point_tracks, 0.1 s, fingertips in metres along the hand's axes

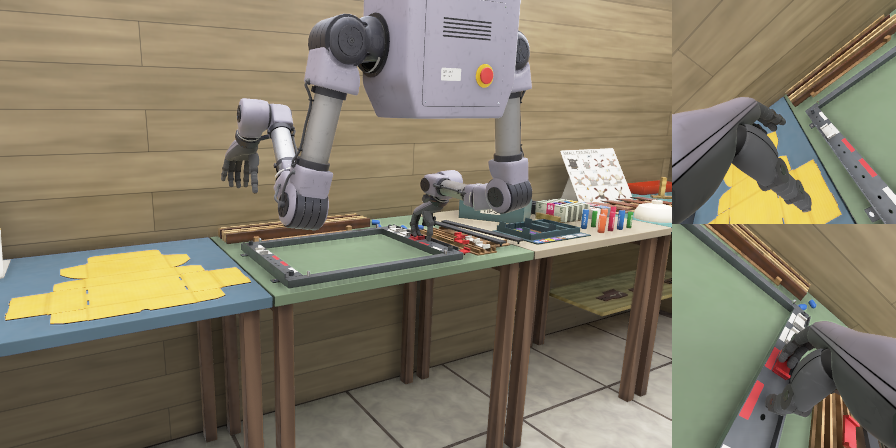R 298 39 1731, 0 98 21, -46 -19 87, 49, tips 15 13 124, 23 77 124, 5 77 124, -11 40 66, -27 38 59. L -244 -105 1390, 0 97 22, 46 20 -87, 96, tips 15 12 123, 26 -105 124, 5 -106 125, -16 -106 122, -40 -102 103. Base. Camera 462, 0 -98 -22
0: (422.6, 200.0, 1.706)
1: (427.5, 236.4, 1.701)
2: (415.3, 232.3, 1.761)
3 thumb: (0.015, 0.013, 0.124)
4 index: (0.023, 0.077, 0.124)
5 middle: (0.005, 0.077, 0.124)
6 ring: (-0.011, 0.040, 0.066)
7 little: (-0.027, 0.038, 0.059)
10: (245.7, 141.4, 1.363)
11: (253.9, 188.1, 1.340)
12: (241.0, 182.4, 1.440)
13 thumb: (0.015, 0.012, 0.123)
14 index: (0.026, -0.105, 0.124)
15 middle: (0.005, -0.106, 0.125)
16 ring: (-0.016, -0.106, 0.122)
17 little: (-0.040, -0.102, 0.103)
base: (0.000, 0.000, 0.000)

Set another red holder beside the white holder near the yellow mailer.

0: (422.6, 205.9, 1.707)
1: (429.6, 242.3, 1.693)
2: (415.8, 238.7, 1.760)
3 thumb: (0.015, 0.012, 0.124)
4 index: (0.024, 0.084, 0.126)
5 middle: (0.005, 0.085, 0.126)
10: (245.5, 141.3, 1.362)
11: (253.6, 188.0, 1.338)
12: (240.8, 182.4, 1.438)
